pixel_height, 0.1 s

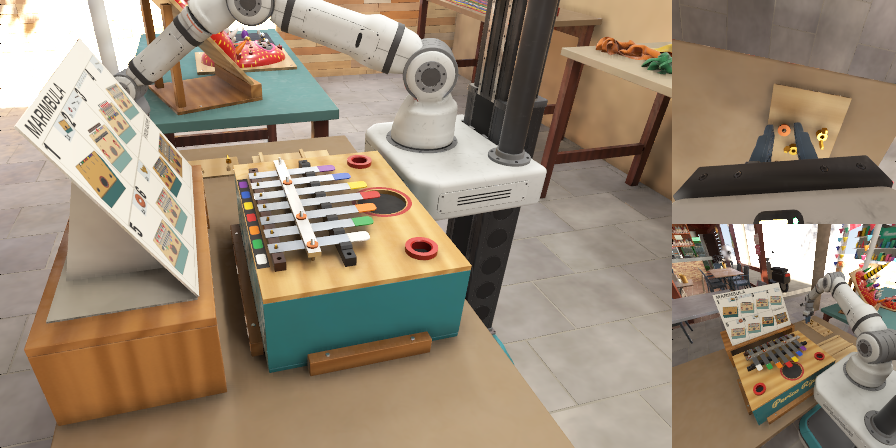R -484 583 1165, 0 100 0, -51 0 86, 28. Base. Camera 609, 1 53 85, 100 -1 0

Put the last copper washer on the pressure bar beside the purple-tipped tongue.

R145171026500501499472 B500500500
